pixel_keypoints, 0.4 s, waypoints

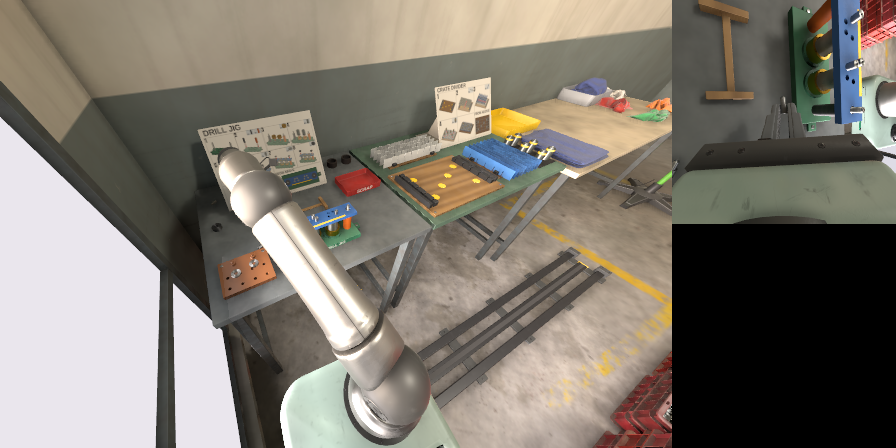R -174 -40 763, 60 66 45, 43 21 -88, 10. Base. Head -22 46. Camera 599, 0 -69 -72

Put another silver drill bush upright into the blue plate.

R428441482455479472458476488 B500500500 E500500
